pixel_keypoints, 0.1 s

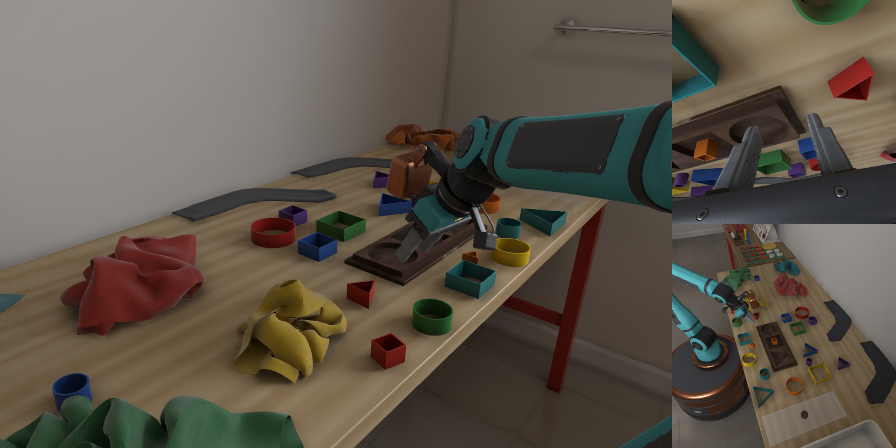R 130 41 894, -38 62 69, -74 24 -62, 46. Camera 462, 3 -92 -39

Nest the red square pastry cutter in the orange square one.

R603471445587548442558565442
